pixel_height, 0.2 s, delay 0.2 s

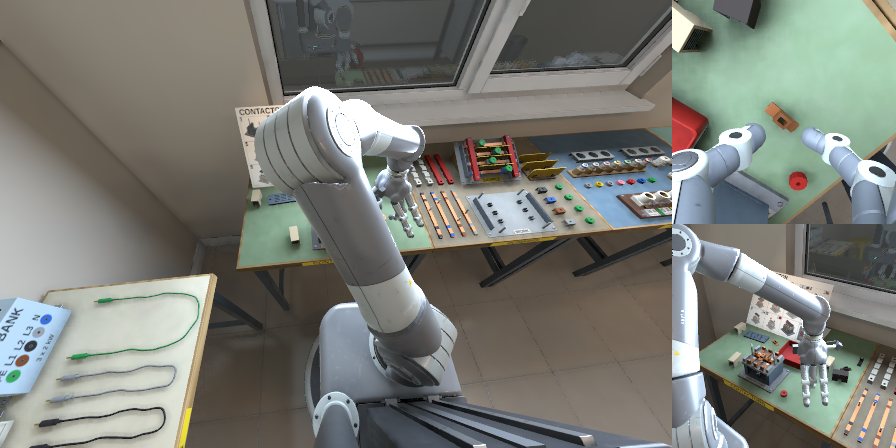R 181 643 496, 1 100 -2, 69 -2 -72, 35, tips 0 -30 176, 30 123 159, 0 28 179, -30 124 157. Base. Head -3 56. Camera 702, 0 83 56, 100 0 0

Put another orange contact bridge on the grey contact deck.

R384211053501500500501t500500500i500503497m500499500r500500500 B500500500
